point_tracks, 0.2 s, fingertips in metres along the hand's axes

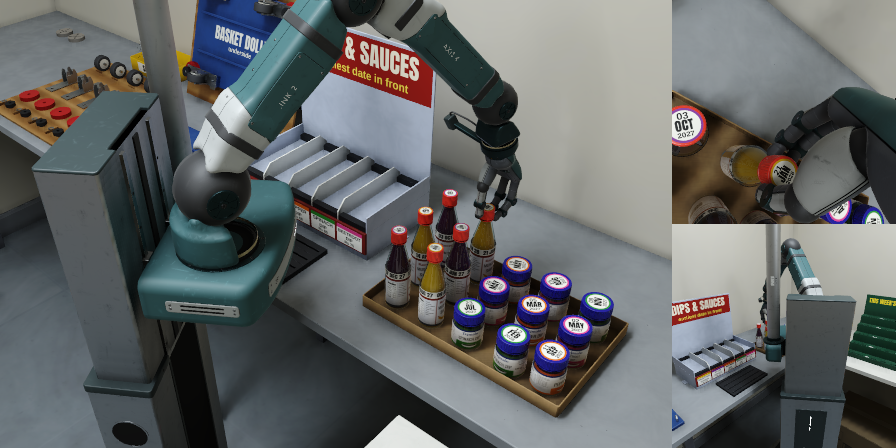R 286 -23 1379, -29 90 32, 77 2 64, 24, tips 15 26 124, 24 64 125, 6 66 124. Base. Camera 963, -3 -81 -58
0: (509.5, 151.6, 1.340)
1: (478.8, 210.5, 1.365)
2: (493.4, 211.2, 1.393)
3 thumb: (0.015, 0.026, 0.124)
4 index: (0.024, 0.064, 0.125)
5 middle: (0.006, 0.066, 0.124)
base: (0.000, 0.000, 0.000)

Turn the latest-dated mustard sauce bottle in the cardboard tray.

0: (508.9, 151.7, 1.341)
1: (480.7, 210.7, 1.370)
2: (490.5, 211.2, 1.389)
3 thumb: (0.016, 0.038, 0.121)
4 index: (0.022, 0.055, 0.122)
5 middle: (0.006, 0.060, 0.122)
